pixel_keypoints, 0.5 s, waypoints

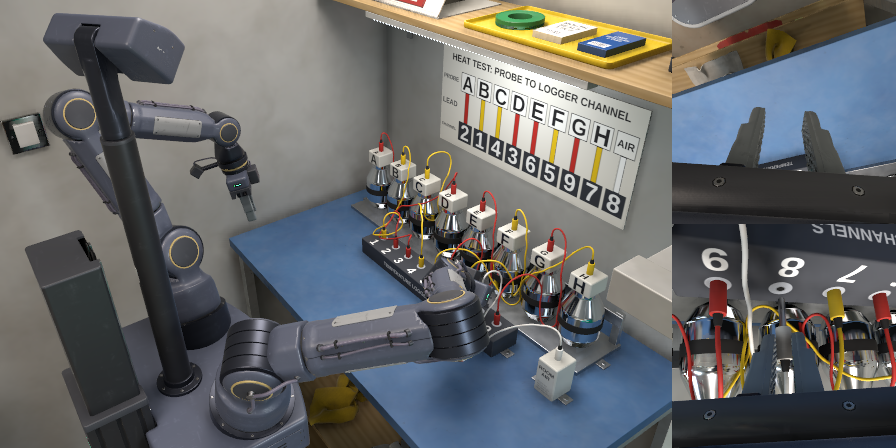R 333 160 1435, 52 21 83, -77 -31 56, 12. L -205 -30 1498, 22 81 54, -13 -53 84, 32. Base. Camera 1030, -5 -84 -54

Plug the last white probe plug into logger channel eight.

R623599505645611507638605502 L400416500 B500500500
